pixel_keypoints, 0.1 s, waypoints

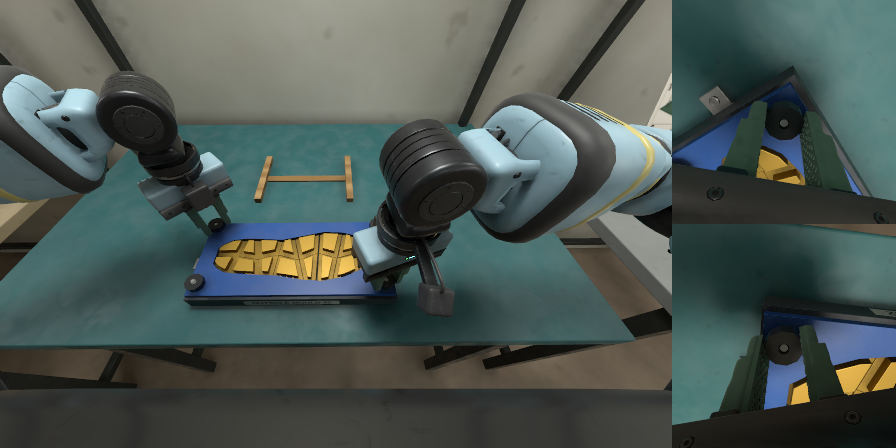R 81 87 358, 1 63 78, -94 27 -21, 26. L -230 -2 427, 0 62 78, 71 -56 44, 28. Base. Head 0 52. Camera 391, 0 -62 -78

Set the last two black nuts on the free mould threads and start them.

R565513509559587478539571537 L347424511389500479372498536 B500500500 E502499
